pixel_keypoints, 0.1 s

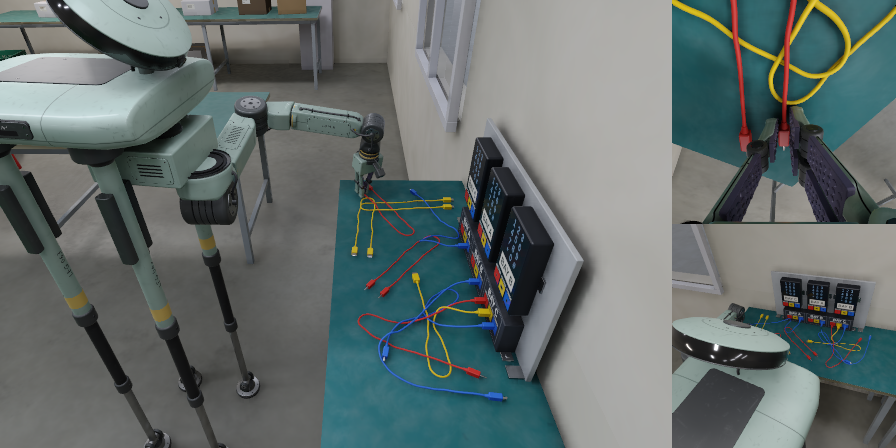R 92 -117 1426, -8 69 72, -87 30 -39, 11. Base. Camera 777, -2 -80 -59

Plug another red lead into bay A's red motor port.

R530406500528446498523448501 B500500500
